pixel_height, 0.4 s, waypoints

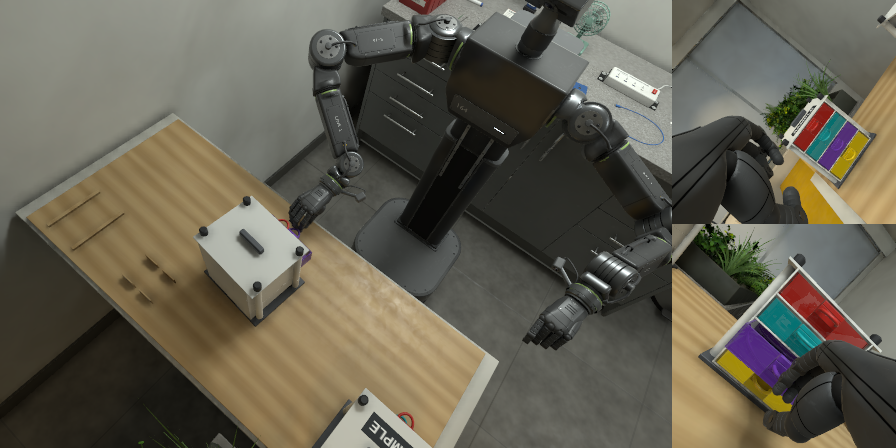R 40 930 538, -34 87 -36, -59 -50 -63, 16, tips 13 25 105, 18 53 105, 3 54 105, -10 54 102, -23 56 91. L 490 753 210, -33 86 -39, 74 50 46, 15, tips 14 -20 90, 14 -59 92, 6 -37 62, -8 -34 55, -18 -33 50. Base. Camera 1010, 12 85 51, 99 -14 0

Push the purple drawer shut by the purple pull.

R292234080500500500501t500500500i500501500m500499501 L526338257500500500501t500501500i500500500m500500500r500500500l501500499 B500500500
